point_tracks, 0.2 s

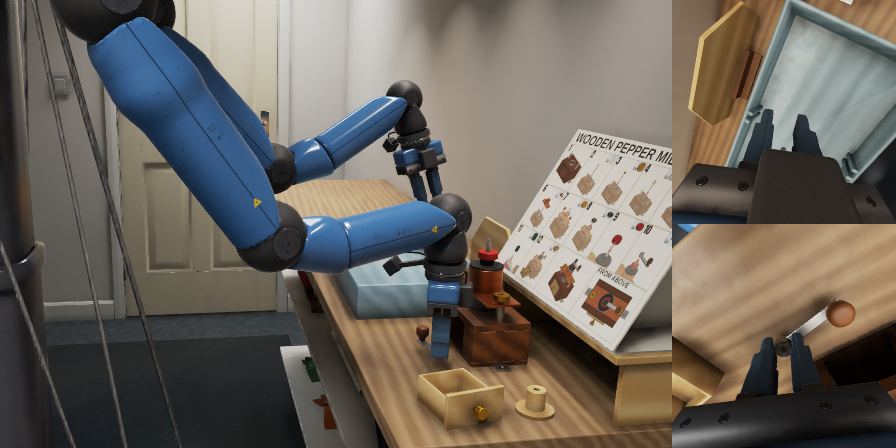R 173 205 1201, -2 97 24, 17 -23 96, 19. L 200 -47 1525, 27 94 20, -89 33 -33, 25. Base. Camera 505, 2 -97 -23
0: (443.2, 277.6, 1.172)
1: (438.6, 351.2, 1.182)
2: (439.4, 341.8, 1.220)
10: (415.6, 146.2, 1.501)
11: (420.6, 204.3, 1.518)
12: (438.8, 197.5, 1.533)
base: (0.000, 0.000, 0.000)

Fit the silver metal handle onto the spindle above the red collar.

0: (444.5, 262.7, 1.173)
1: (440.9, 334.5, 1.191)
2: (439.7, 329.9, 1.210)
10: (415.5, 146.1, 1.501)
11: (420.5, 204.3, 1.518)
12: (438.7, 197.5, 1.533)
